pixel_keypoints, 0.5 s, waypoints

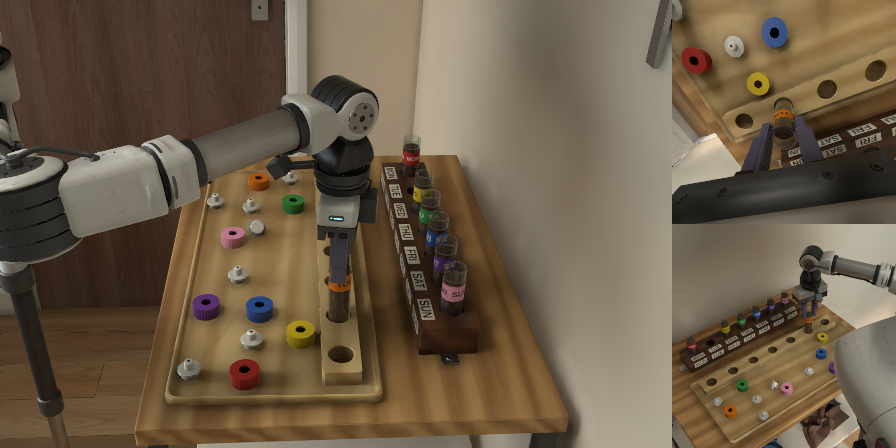R 5 55 1021, -2 85 53, 11 -52 85, 29. Base. Camera 696, 2 -85 -53

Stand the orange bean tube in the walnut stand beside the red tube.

R521348525516481527519457521 B500500500
